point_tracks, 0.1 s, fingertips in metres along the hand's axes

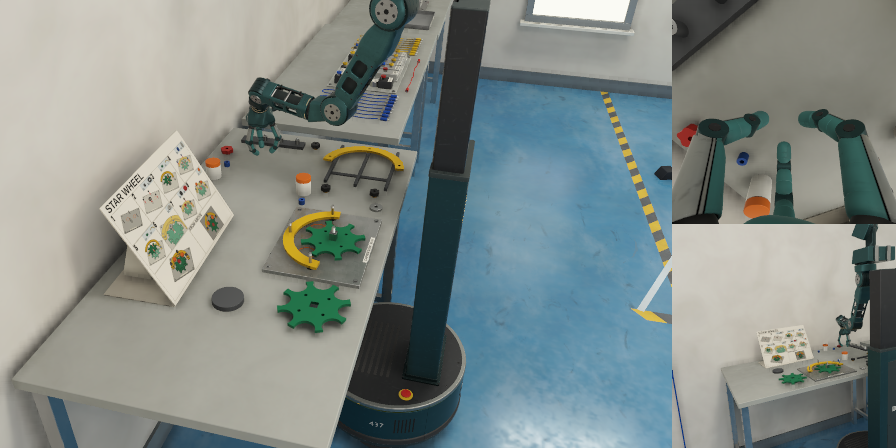R -245 -255 2146, 2 83 56, 29 53 -80, 41, tips 0 -29 152, 25 14 153, -25 14 153. Base. Camera 1053, 2 -83 -56
0: (259.1, 114.1, 2.078)
1: (260.5, 143.1, 2.170)
2: (264.1, 151.1, 2.122)
3 thumb: (0.000, -0.029, 0.152)
4 index: (0.025, 0.014, 0.153)
5 middle: (-0.025, 0.014, 0.153)
base: (0.000, 0.000, 0.000)

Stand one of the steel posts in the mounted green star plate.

0: (264.9, 104.8, 2.117)
1: (266.7, 133.5, 2.209)
2: (268.2, 141.5, 2.159)
4 index: (0.025, 0.015, 0.153)
5 middle: (-0.025, 0.015, 0.153)
